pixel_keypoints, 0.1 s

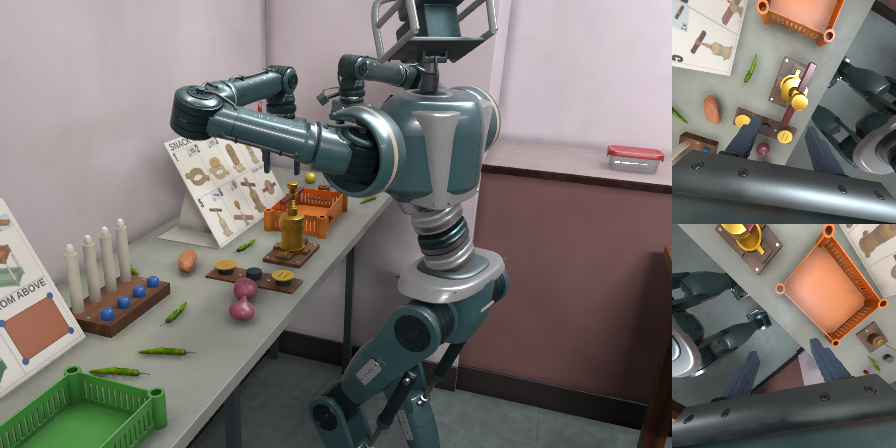R 37 -205 1636, -3 93 36, -64 -29 71, 70. L -128 -132 1456, -2 93 37, 99 8 -15, 62. Base. Camera 642, 3 -93 -36

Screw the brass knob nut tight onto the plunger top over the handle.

R514317500 L429343472449419480411418467 B500500500
